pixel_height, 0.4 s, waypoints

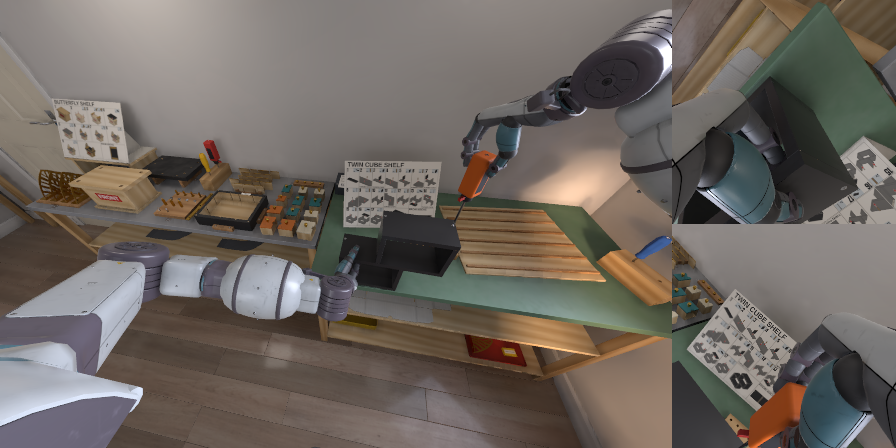R 332 269 471, 1 100 7, -19 -6 98, 33, tips 5 29 151, 31 79 154, 7 87 154. L 66 626 474, 40 -1 92, -1 -100 -1, 13, tips 20 -30 155, 29 -61 152, 6 -65 152. Base. Camera 758, 0 70 71, 100 0 0

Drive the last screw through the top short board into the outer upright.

R474168473499501501485t519541488i498477491m500484495 L353256123499500501487t503473493i500502499m500500500 B500500500
